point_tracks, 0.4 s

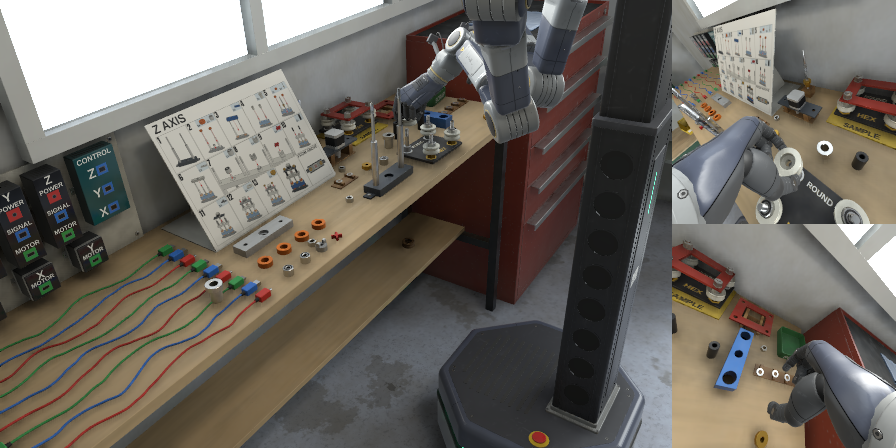R 365 -430 1760, 8 85 52, -59 -38 71, 34, tips 15 13 124, 15 80 125, 6 44 74, -10 41 66, -21 39 59. L 187 -277 1575, -4 65 76, 94 -24 25, 23, tips 16 -18 124, 15 -68 125, 7 -45 64, -10 -43 57, -21 -41 51. Base. Camera 698, -8 -85 -51
0: (460.7, 34.8, 1.697)
1: (466.4, 78.1, 1.740)
2: (452.9, 74.4, 1.779)
3: (0.015, 0.013, 0.124)
4: (0.015, 0.080, 0.125)
5: (0.006, 0.044, 0.074)
6: (-0.010, 0.041, 0.066)
7: (-0.021, 0.039, 0.059)
10: (412.5, 79.9, 1.484)
11: (413.8, 116.1, 1.581)
12: (398.8, 119.3, 1.570)
13: (0.016, -0.018, 0.124)
14: (0.015, -0.068, 0.125)
15: (0.007, -0.045, 0.064)
16: (-0.010, -0.043, 0.057)
17: (-0.021, -0.041, 0.051)
base: (0.000, 0.000, 0.000)

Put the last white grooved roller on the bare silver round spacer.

0: (460.7, 34.7, 1.697)
1: (466.4, 78.1, 1.740)
2: (452.9, 74.4, 1.779)
3: (0.015, 0.014, 0.124)
7: (-0.021, 0.040, 0.059)
10: (412.4, 82.7, 1.487)
11: (410.6, 119.2, 1.582)
12: (400.8, 121.2, 1.575)
13: (0.016, -0.026, 0.123)
14: (0.016, -0.059, 0.124)
16: (-0.010, -0.043, 0.056)
17: (-0.022, -0.042, 0.051)
